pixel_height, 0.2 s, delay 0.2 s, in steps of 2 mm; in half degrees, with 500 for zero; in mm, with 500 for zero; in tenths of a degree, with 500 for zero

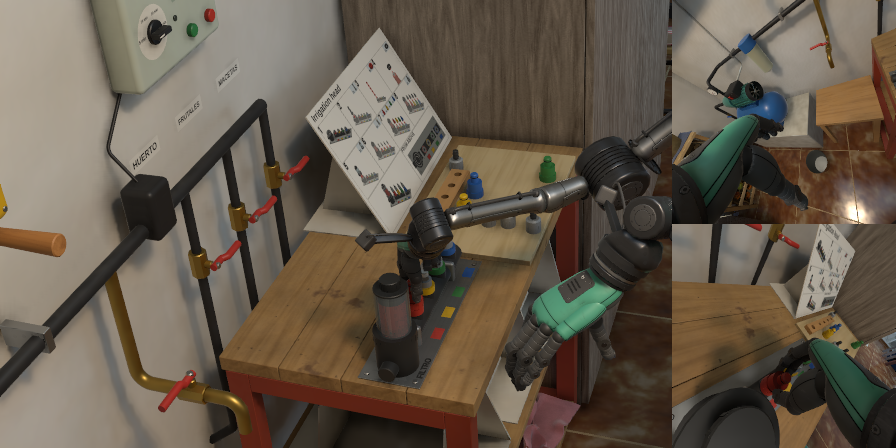R 8 1118 1514, -3 100 -1, -14 0 99, 20, tips 14 28 124, 24 64 126, 6 63 125, -10 43 56, -22 42 51. L 178 895 1039, 0 100 0, 99 0 15, 96, tips 15 12 123, 21 -106 124, 4 -106 125, -13 -107 122, -28 -104 102. Base. Camera 1970, -6 54 84, 99 11 0

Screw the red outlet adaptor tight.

R412288426499492498499t500499500i500501500m500501500r500499500l501499501 L560359537 B500500500
